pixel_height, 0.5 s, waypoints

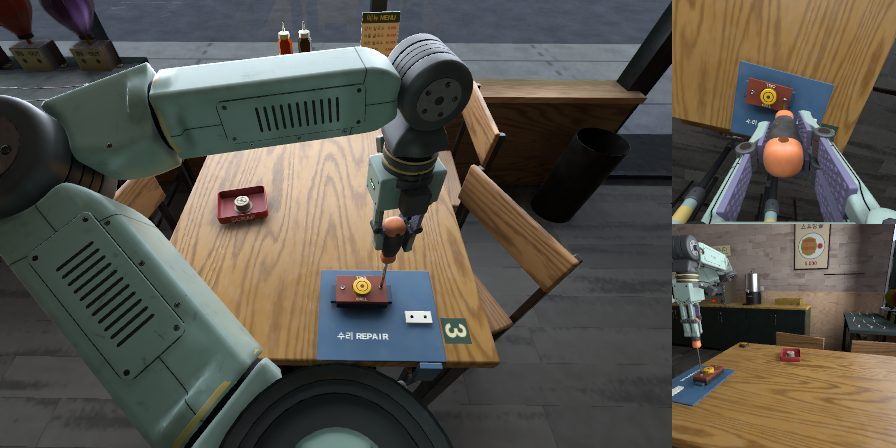R 87 392 303, 0 100 0, 97 0 23, 30. Base. Head 0 50. Camera 596, 0 77 64, 100 0 0

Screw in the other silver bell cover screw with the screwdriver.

R390236201500620500491
